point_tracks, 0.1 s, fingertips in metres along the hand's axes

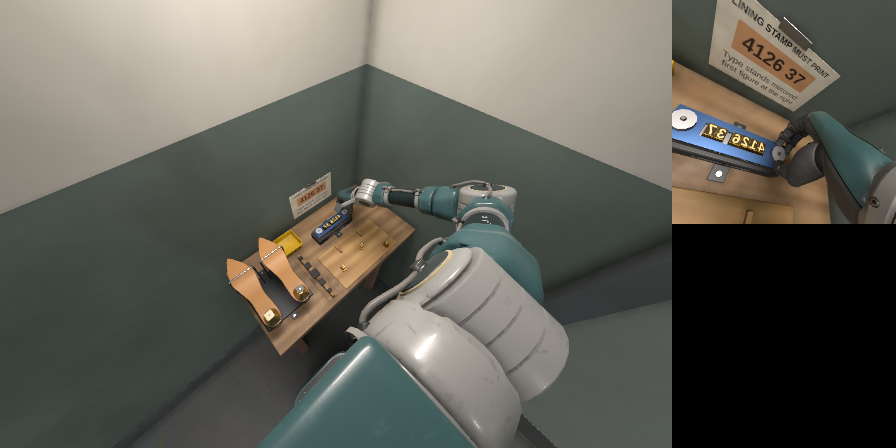R 39 -53 909, 1 56 83, -51 -71 49, 15, tips 13 31 124, 24 63 125, 6 59 125, -10 43 56, -22 42 51. Base. Head -42 55. Camera 1579, 0 -57 -82
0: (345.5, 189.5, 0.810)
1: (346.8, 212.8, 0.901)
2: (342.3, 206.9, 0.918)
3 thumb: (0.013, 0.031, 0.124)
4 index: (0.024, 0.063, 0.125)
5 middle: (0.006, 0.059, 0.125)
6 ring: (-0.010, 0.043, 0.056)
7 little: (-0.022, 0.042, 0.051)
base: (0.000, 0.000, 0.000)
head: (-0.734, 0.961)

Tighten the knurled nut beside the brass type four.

0: (344.9, 189.7, 0.809)
1: (345.0, 211.7, 0.904)
2: (342.6, 208.3, 0.914)
3 thumb: (0.027, 0.057, 0.113)
4 index: (0.022, 0.049, 0.120)
5 middle: (0.006, 0.048, 0.120)
7 little: (-0.021, 0.041, 0.052)
